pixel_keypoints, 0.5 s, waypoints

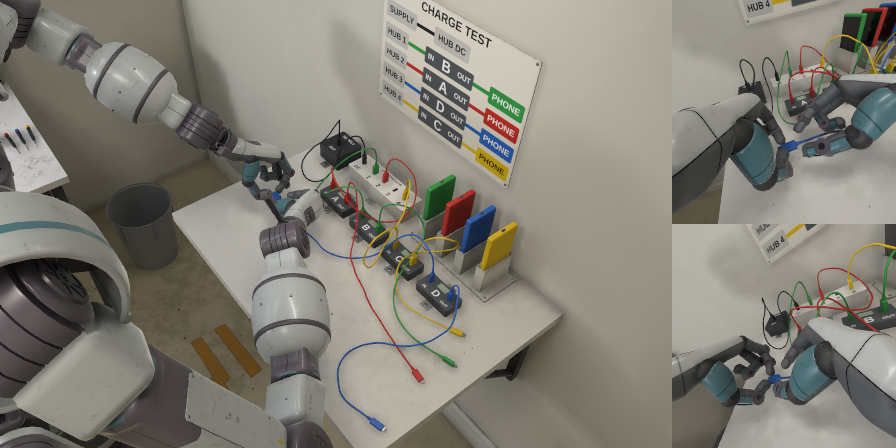R -123 -57 1458, -51 -17 84, 83 -34 44, 14, tips 22 34 153, 23 82 155, 8 54 93. L -151 -72 1501, 21 84 50, -80 44 -41, 2, tips 24 -42 133, 27 -72 135, 9 -55 78. Base. Camera 1882, 0 -69 -73

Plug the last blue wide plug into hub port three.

R466474514436465512451457514t500500500i500500500m500500500 L425388500435455501440452499t501492497i501508496m500500500 B500500500
